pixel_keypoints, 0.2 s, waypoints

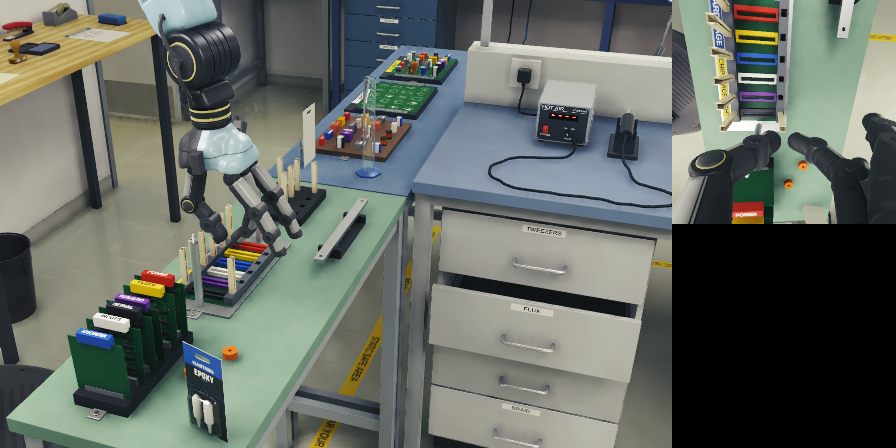R -168 11 1269, 8 90 43, 94 8 -34, 7, tips 0 -16 174, 30 98 175, 0 15 177, -30 97 176. Camera 1470, 0 -89 -46

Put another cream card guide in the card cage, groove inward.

R389364509390470511409472509t500497502i500520487m500502500r500517490
